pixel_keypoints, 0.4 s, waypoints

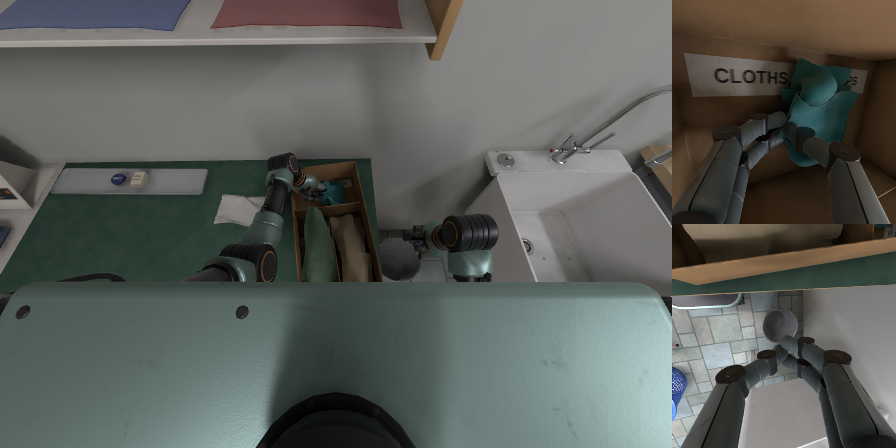R 233 55 646, -5 17 98, 0 -99 17, 0, tips 0 -4 145, 12 5 146, -12 4 146. L -69 -109 866, 36 25 90, 92 -27 -29, 0, tips 0 7 143, 12 -6 144, -12 -5 147. Base. Head 0 66. Camera 770, 0 -41 -91

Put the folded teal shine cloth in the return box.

R600521500579534499579520501t500502500i500499500m500499499 L466436497484455498479458498t500506501i500492501m500493499 B500500500
